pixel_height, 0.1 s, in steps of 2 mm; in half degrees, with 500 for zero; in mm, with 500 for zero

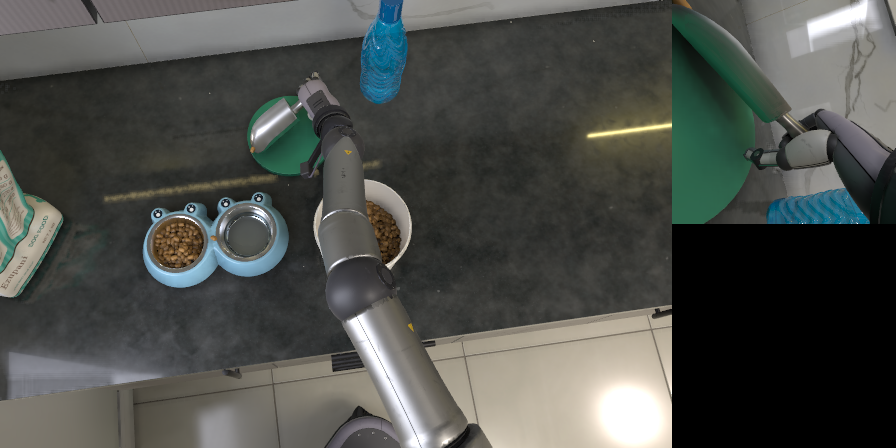R -35 1027 555, 11 85 51, -58 -36 73, 13, tips 38 13 104, 18 38 83, 4 38 74, -10 41 73. Camera 1936, 0 96 29, 100 0 0

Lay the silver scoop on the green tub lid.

R316097455500500500518t500486498i498508506m500505507r500506506
